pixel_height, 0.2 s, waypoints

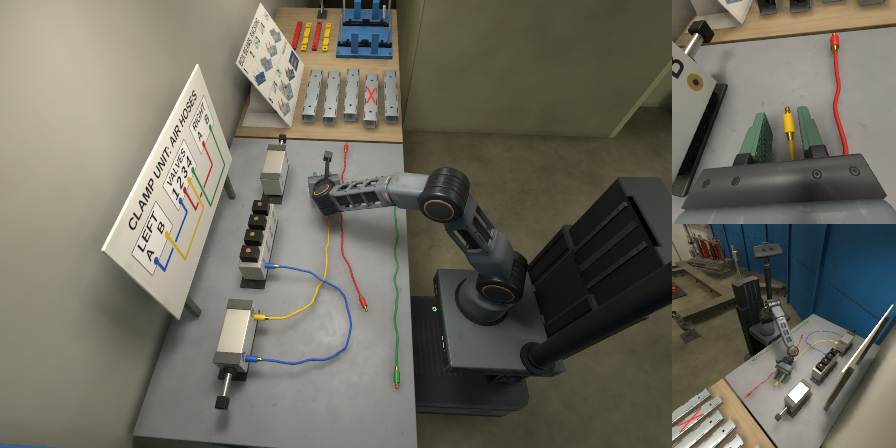R -59 883 792, -12 48 87, 99 1 13, 34. Base. Camera 924, -1 82 57, 100 2 0

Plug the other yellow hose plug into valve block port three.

R321177037500500499490 B500500500
